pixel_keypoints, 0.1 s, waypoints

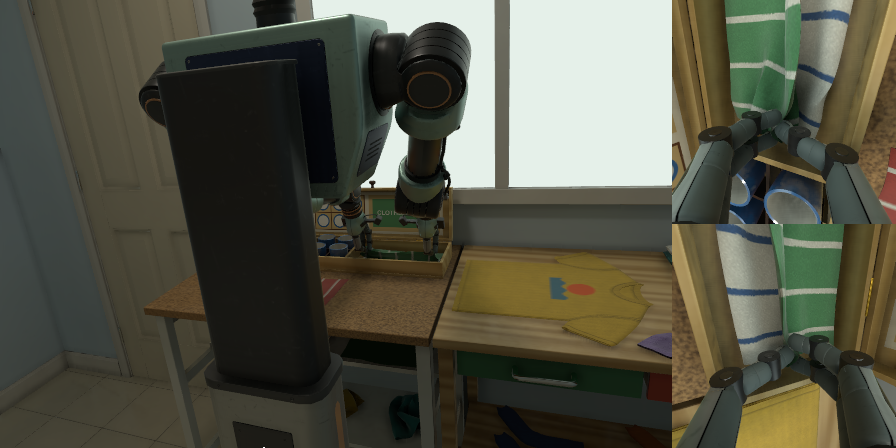R 282 85 1427, 19 76 62, 30 -64 71, 0, tips 0 1 142, 12 12 145, -12 12 144. L 90 81 1504, 27 77 58, -30 64 -70, 0, tips 0 0 143, 12 -10 146, -12 -13 144. Base. Camera 599, -10 -95 -30

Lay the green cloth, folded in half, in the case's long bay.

R590495499592545499593538499t500516489i500485494m500489496 L518494499527541499528534499t500481487i500518492m500512495 B499500500
